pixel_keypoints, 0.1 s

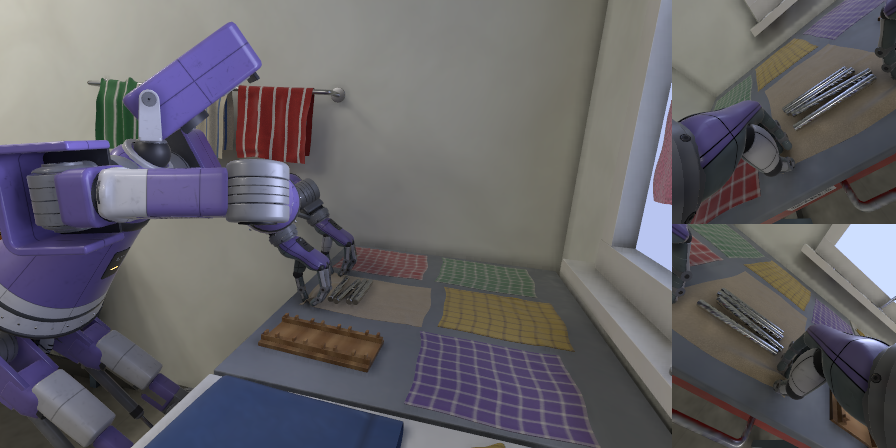R -54 160 956, -3 98 20, 96 8 -26, 12, tips 15 33 124, 21 63 125, 4 58 125, -12 60 121. L 3 123 1145, -3 98 20, -96 -8 26, 13, tips 14 -31 124, 21 -57 126, 4 -60 125, -13 -60 121. Base. Camera 1157, 6 -98 -21

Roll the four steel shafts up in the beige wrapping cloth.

R477530500470607499481609501t500504500i500497500m500495500r500496500 L503504501497569499505570502t501495500i500506500m500505500r500505500 B500500500
